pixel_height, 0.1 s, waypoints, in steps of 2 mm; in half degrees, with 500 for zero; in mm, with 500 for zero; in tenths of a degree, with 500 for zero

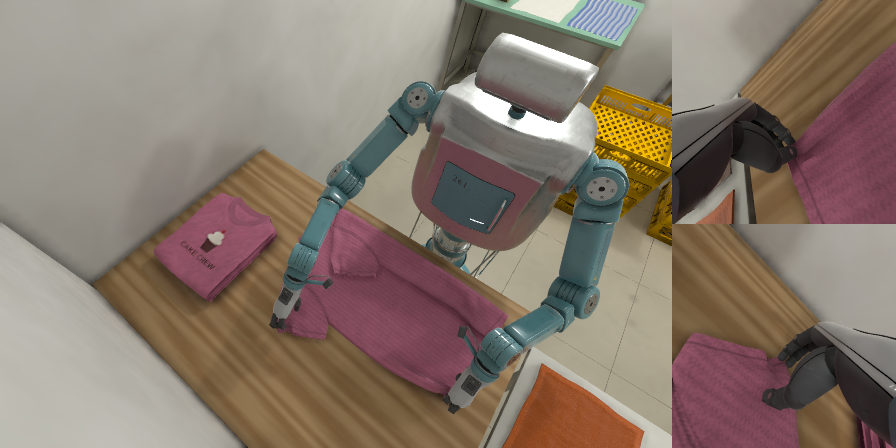R -140 1029 357, 0 100 0, -61 0 -79, 48, tips 15 16 125, 21 78 126, 4 79 125. L 309 1028 142, 1 100 1, 61 -1 79, 0, tips 18 -42 122, 22 -56 125, 4 -54 123. Base. Camera 1864, 0 83 56, 100 0 0

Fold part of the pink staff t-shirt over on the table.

R289316412t500500500i500500500m500500500 L451394418t501481491i498516493m501504498 B500500500
